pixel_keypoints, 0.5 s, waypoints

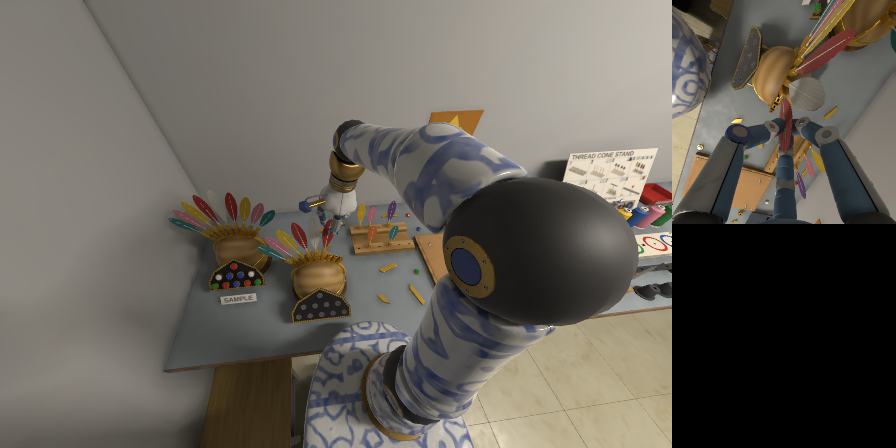R -14 10 600, -18 65 74, -6 -76 65, 0, tips 0 -6 145, 4 5 145, -4 5 144. Base. Camera 1610, 0 -67 -74

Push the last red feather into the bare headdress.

R502456504493511498493499507t500498500i501500500m499500500 B500500500
